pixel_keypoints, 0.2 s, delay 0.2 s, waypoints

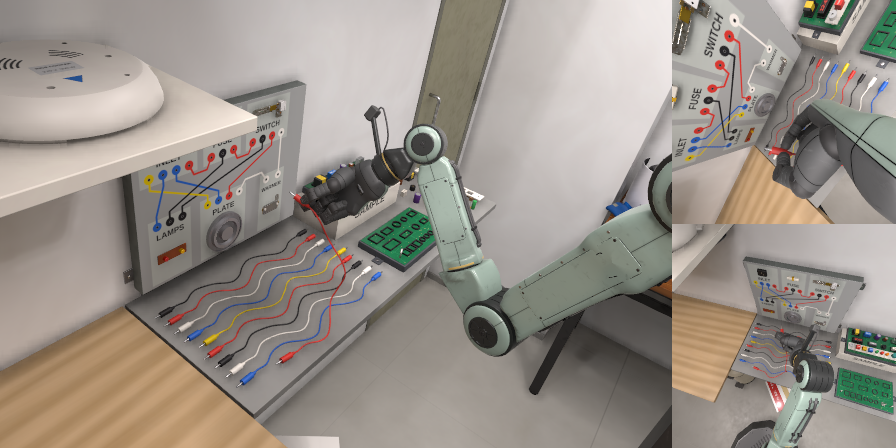R -68 -35 989, -88 39 -26, -15 30 94, 0, tips 22 43 129, 25 67 131, 8 54 76, -14 52 68. Base. Camera 790, 13 -82 -55

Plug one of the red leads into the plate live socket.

R499448527443477544446485548t501506497i501494497m500500501r500499501 B501500500
